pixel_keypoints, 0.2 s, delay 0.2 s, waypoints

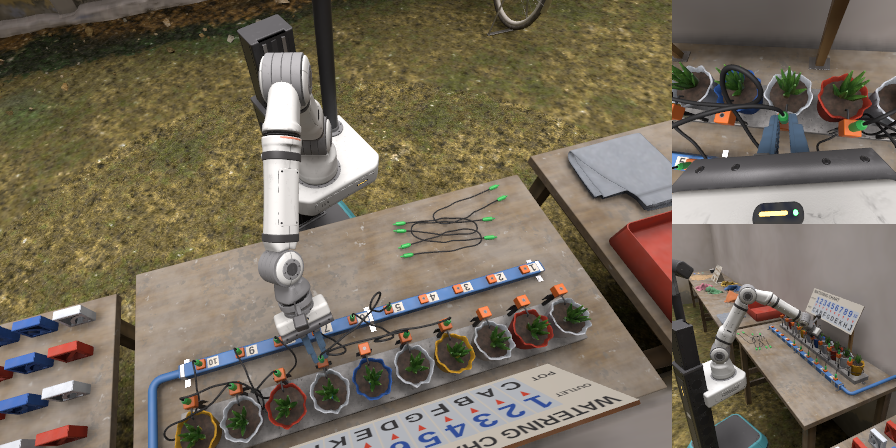R -37 281 780, 32 89 34, -90 39 -19, 12. Base. Camera 969, -5 -52 -85

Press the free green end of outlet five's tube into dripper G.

R464628509487690510479697512 B501500500
